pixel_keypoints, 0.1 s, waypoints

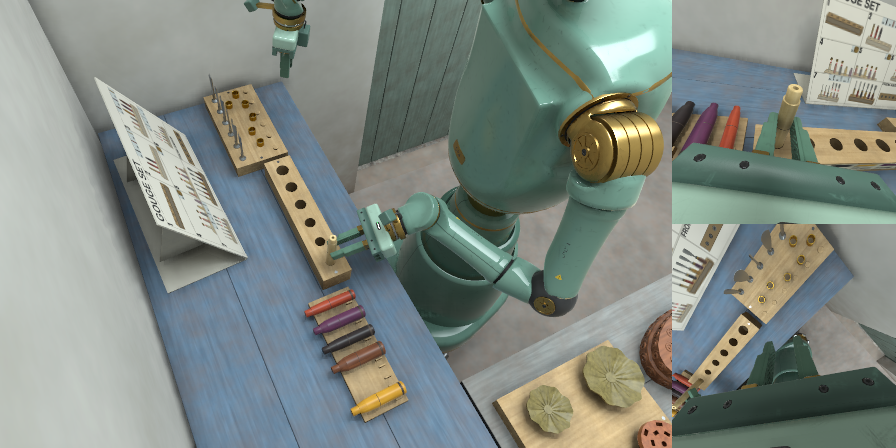R -114 -361 1152, -13 52 85, 14 -83 53, 26. L -2 54 1081, -92 37 12, -27 -83 49, 19. Base. Camera 1814, 6 -52 -85

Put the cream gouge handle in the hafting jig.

R452198500448275500452255500 L547515523496539519498551528
